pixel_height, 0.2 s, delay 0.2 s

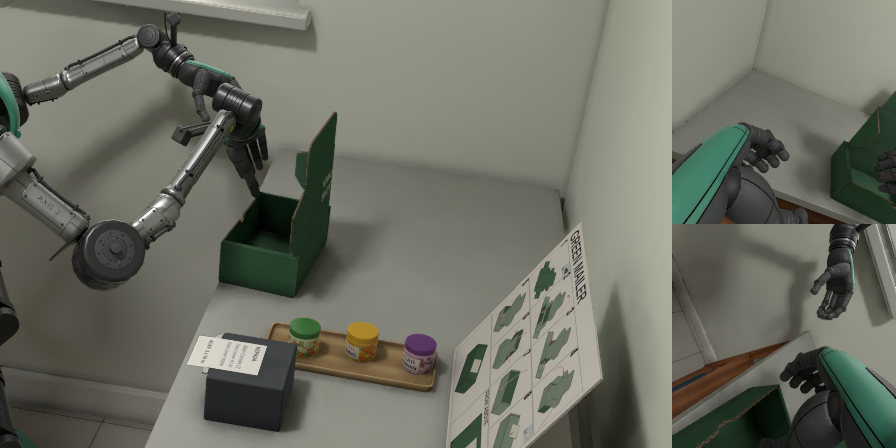R -61 845 1810, 36 93 11, -28 0 96, 67, tips 15 6 124, 21 88 126, 4 88 125, -13 88 122, -28 90 109. L -131 820 2042, 29 56 -77, -93 -1 -36, 56, tips 15 -12 124, 21 -82 125, 4 -83 125, -13 -83 122, -28 -84 109. Base. Camera 975, 5 45 89, 99 -11 0

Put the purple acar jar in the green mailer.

R249168185502510500501t500500501r500500500l500500500 L222115155500500500501t500500500i500499501m500500500r500500500l500500500 B500500500
